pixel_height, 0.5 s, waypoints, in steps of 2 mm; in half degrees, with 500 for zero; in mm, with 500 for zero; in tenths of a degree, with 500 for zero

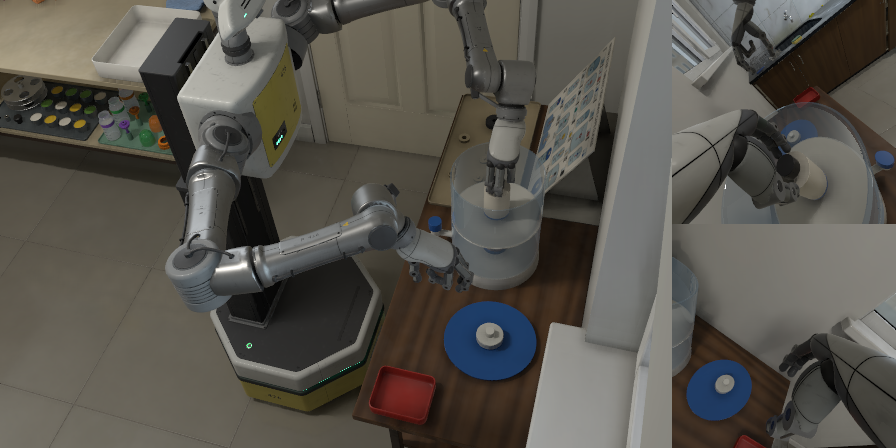R 34 1282 908, 0 100 0, 95 0 -31, 67, tips 12 9 134, 26 92 136, 7 93 136, -11 43 71. L 189 1344 1211, 1 100 0, 28 0 96, 44, tips 14 -21 134, 26 -81 135, 7 -81 135, -11 -43 71. Base. Camera 2382, -10 76 64, 99 13 0

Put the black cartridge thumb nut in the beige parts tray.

R437279550500500500501t500500500i500500500m500500500r500500500 L496179519500610501501t500500500m500500500r500500500 B500500500
